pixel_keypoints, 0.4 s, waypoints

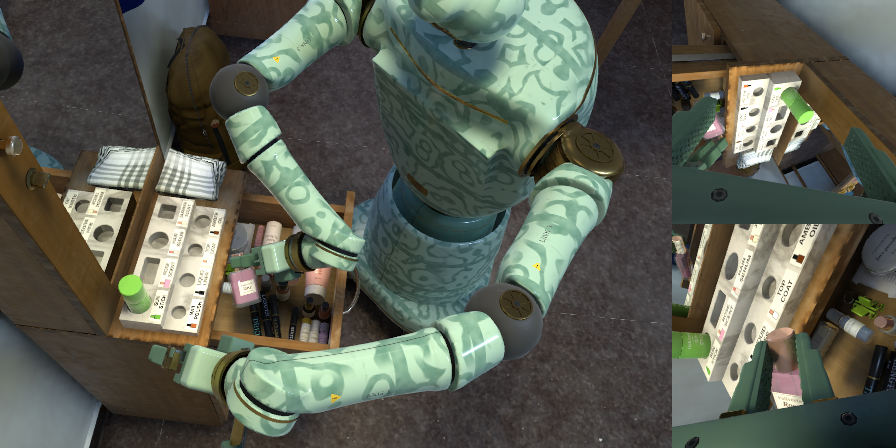R -170 67 1049, -83 14 54, 52 -13 84, 21. L -186 190 776, -56 7 82, -78 -36 -50, 110. Base. Camera 1133, 8 -51 -85

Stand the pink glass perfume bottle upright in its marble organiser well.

R452533463383548437391535433 L400728500316690499405726502 B500500500
